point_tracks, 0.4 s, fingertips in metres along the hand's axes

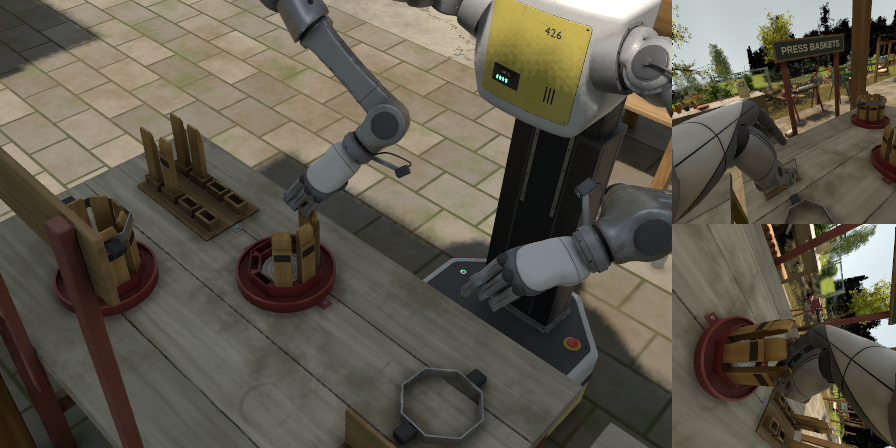R -54 -40 1391, -41 37 83, -67 50 -55, 6, tips 18 45 132, 26 67 134, 6 66 132, -11 76 131. L 210 95 1023, -51 47 72, 79 -9 61, 24, tips 14 -22 134, 17 -79 135, 7 -47 80, -11 -44 71. Base. Camera 1048, 1 -75 -66
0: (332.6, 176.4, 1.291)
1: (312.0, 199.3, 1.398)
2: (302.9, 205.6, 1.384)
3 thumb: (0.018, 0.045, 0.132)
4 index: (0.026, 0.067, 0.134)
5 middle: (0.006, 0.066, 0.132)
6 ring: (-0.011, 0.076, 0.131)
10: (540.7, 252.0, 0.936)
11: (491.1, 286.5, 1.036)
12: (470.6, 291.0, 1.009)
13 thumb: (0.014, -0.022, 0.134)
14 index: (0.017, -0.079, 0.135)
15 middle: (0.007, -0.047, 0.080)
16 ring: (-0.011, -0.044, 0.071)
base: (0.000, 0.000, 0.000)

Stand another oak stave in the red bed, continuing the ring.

0: (330.9, 163.4, 1.274)
1: (310.7, 187.2, 1.382)
2: (300.3, 194.2, 1.366)
3 thumb: (0.018, 0.043, 0.132)
4 index: (0.026, 0.069, 0.134)
5 middle: (0.006, 0.068, 0.133)
6 ring: (-0.011, 0.078, 0.131)
10: (540.5, 252.1, 0.936)
11: (491.0, 286.7, 1.036)
12: (470.4, 291.1, 1.009)
13 thumb: (0.014, -0.023, 0.134)
14 index: (0.017, -0.078, 0.135)
